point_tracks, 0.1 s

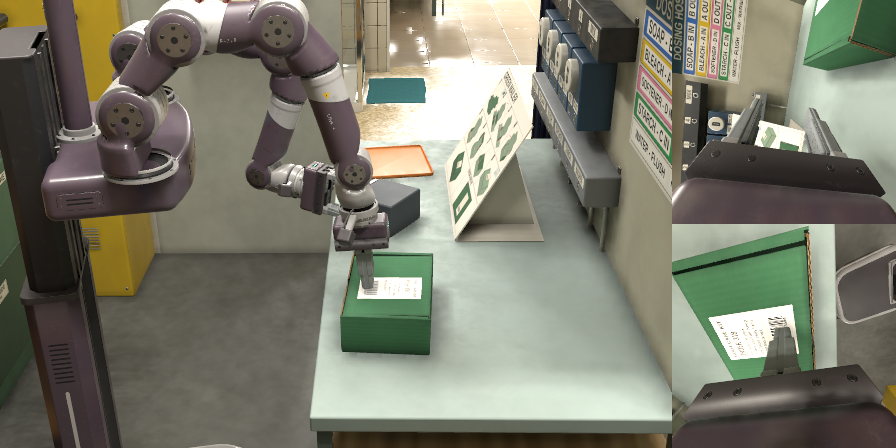R 58 101 1639, 13 90 43, -99 7 15, 0. L 49 -47 1831, 90 29 -33, -12 88 45, 60. Base. Camera 909, -3 -90 -44
0: (359.1, 219.6, 1.588)
1: (372.0, 278.3, 1.638)
2: (361.1, 278.9, 1.641)
10: (306.5, 183.9, 1.871)
11: (356.4, 217.2, 1.849)
12: (361.4, 182.3, 1.813)
base: (0.000, 0.000, 0.000)

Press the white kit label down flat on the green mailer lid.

0: (357.9, 224.5, 1.593)
1: (370.7, 282.8, 1.642)
2: (359.9, 283.4, 1.645)
10: (306.5, 184.0, 1.870)
11: (356.4, 217.3, 1.849)
12: (361.4, 182.4, 1.813)
